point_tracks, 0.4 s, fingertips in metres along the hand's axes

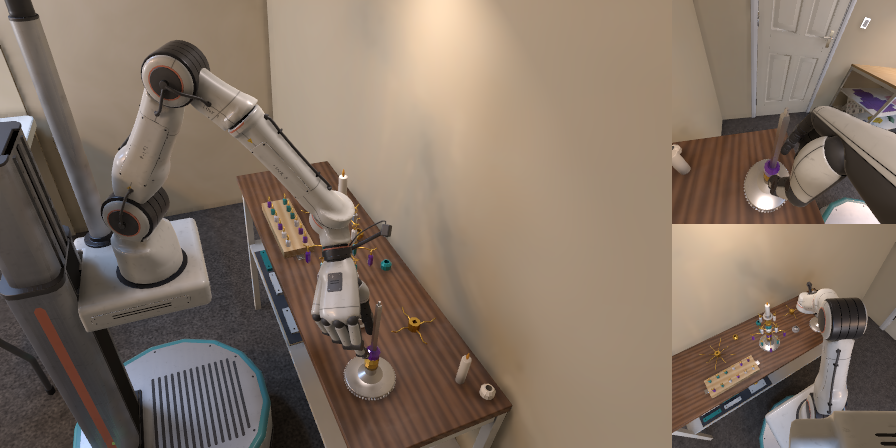R 68 257 1005, 35 79 50, -24 59 -77, 26, tips 21 34 176, 22 100 178, 9 62 105, -14 56 93, -30 56 85. Base. Camera 945, 3 -80 -60
0: (347.4, 300.6, 0.945)
1: (367.4, 330.6, 1.023)
2: (363.6, 346.8, 0.988)
3 thumb: (0.021, 0.034, 0.176)
4 index: (0.022, 0.100, 0.178)
5 middle: (0.009, 0.062, 0.105)
6 ring: (-0.014, 0.056, 0.093)
7 little: (-0.030, 0.056, 0.085)
base: (0.000, 0.000, 0.000)

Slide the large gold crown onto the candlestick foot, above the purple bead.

0: (329.3, 276.7, 0.962)
1: (350.5, 307.7, 1.040)
2: (346.2, 323.0, 1.005)
4 index: (0.021, 0.100, 0.178)
6 ring: (-0.015, 0.057, 0.094)
7 little: (-0.030, 0.056, 0.084)
